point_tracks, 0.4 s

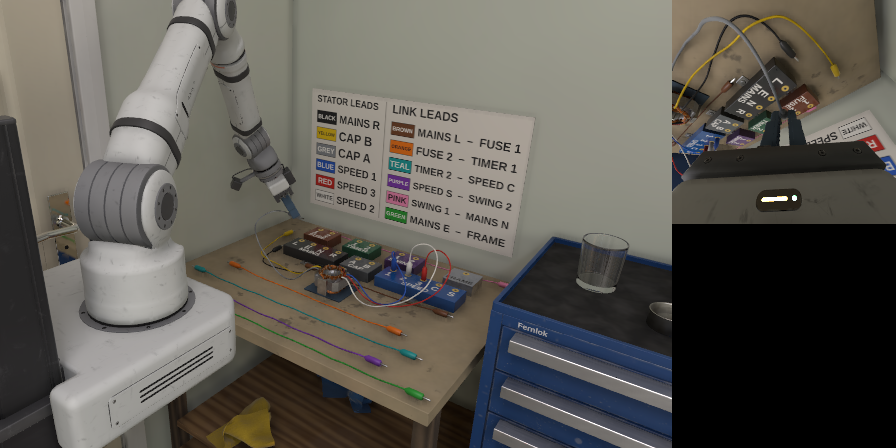R -110 -32 1402, 40 74 55, -32 -45 83, 11. Base. Camera 602, 3 -93 -36
0: (270.7, 174.0, 1.336)
1: (293.9, 213.0, 1.389)
2: (290.8, 207.9, 1.415)
base: (0.000, 0.000, 0.000)

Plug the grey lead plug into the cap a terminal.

0: (296.8, 167.8, 1.331)
1: (312.5, 212.3, 1.368)
2: (312.2, 209.5, 1.386)
